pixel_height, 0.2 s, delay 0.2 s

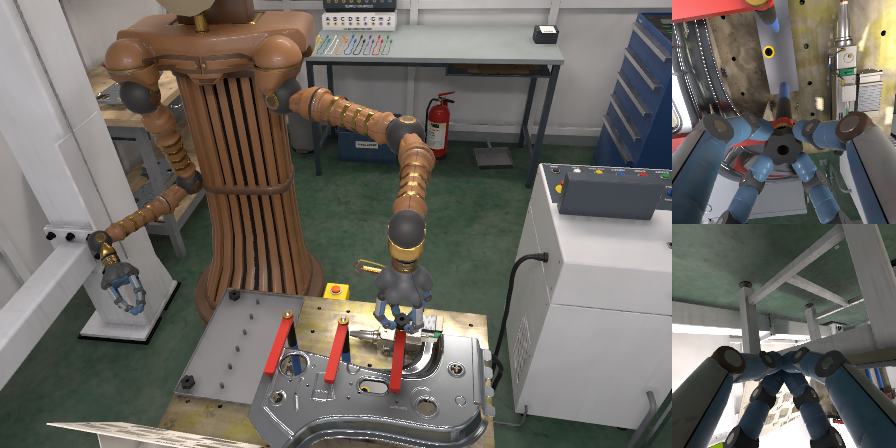R -767 1239 1143, 51 58 -64, 74 -67 -2, 6, tips 0 -14 178, 11 -2 179, 1 11 178, -10 -1 179. L 113 921 785, 0 100 0, -42 0 91, 34, tips 0 27 179, 28 -1 179, 0 -27 179, -26 -1 178. Base. Camera 1233, -3 62 79, 100 5 0

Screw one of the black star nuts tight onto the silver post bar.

R136308000500500500494t500502499i496500498m500496498r504501498 L401317313500587499485t500489494i481503491m502518491r516501492
